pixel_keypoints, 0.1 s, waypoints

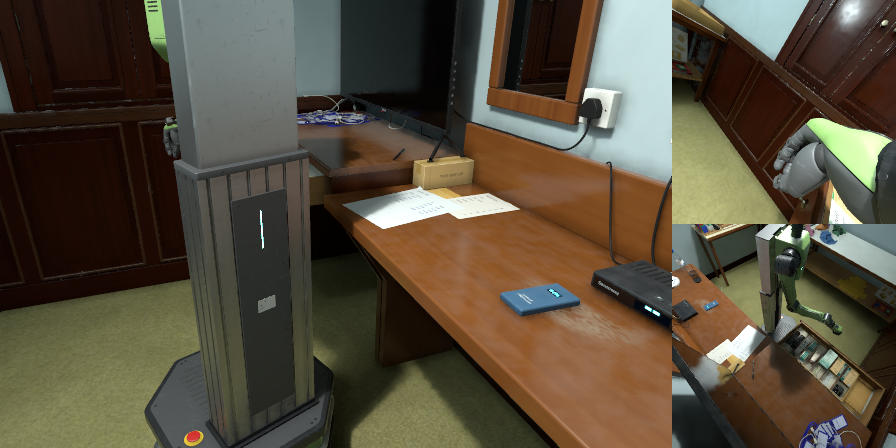R -551 -242 1619, -16 84 52, -68 -48 56, 6, tips 15 36 125, 24 57 125, 6 57 126, -10 40 66. Base. Camera 1226, 0 -92 -39

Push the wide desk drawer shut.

R339348506340400507339397504i500499501m500499500r500500500
